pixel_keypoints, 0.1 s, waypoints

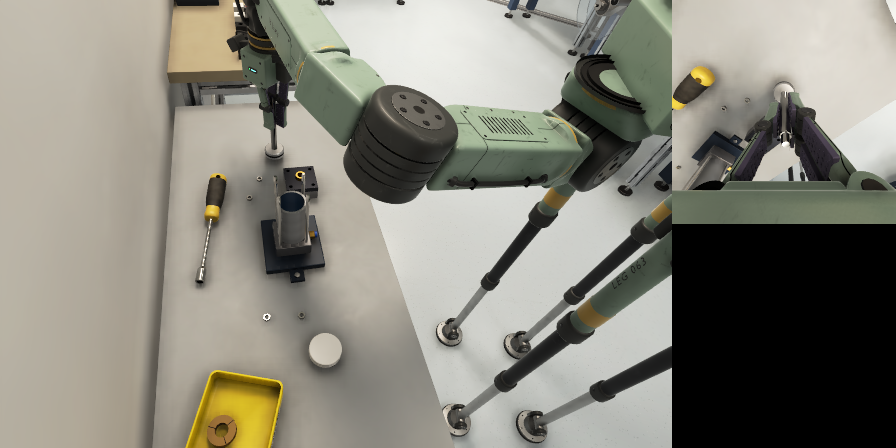R -123 -205 774, -8 62 78, 55 -63 55, 9. Base. Camera 584, 8 -62 -78

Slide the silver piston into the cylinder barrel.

R433220446431320454440312451 B500500500
